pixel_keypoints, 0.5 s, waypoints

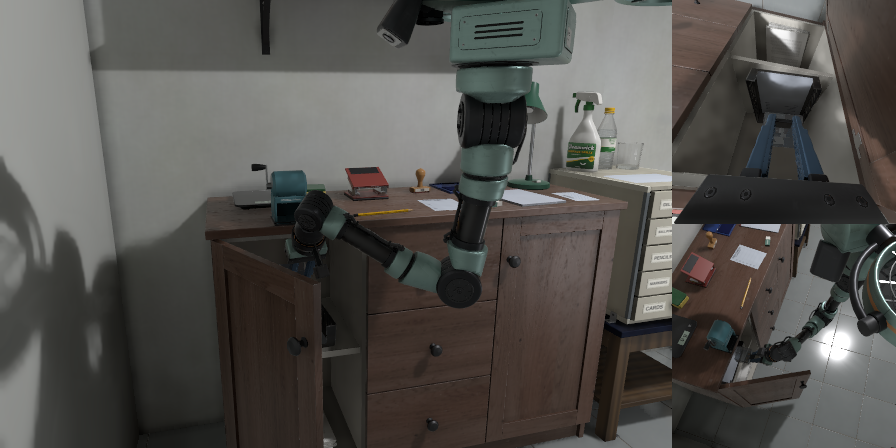R -84 126 1066, -17 62 76, -95 11 -31, 23. Camera 637, -1 -97 -25

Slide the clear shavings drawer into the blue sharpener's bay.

R469513456468562456460563464
